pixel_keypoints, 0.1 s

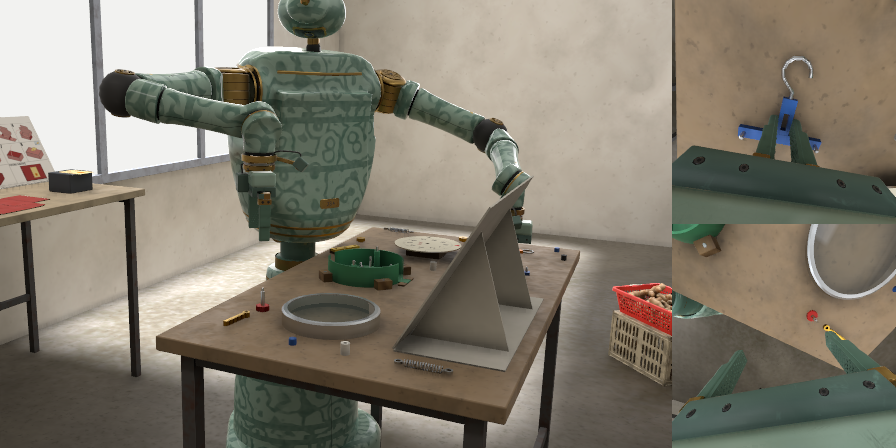R -157 9 1430, -3 98 21, 28 21 -94, 110. L 404 109 1681, -2 98 21, -96 -8 28, 18. Base. Camera 458, 2 -98 -21

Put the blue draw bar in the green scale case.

L670490500660562499672565500 B500500500
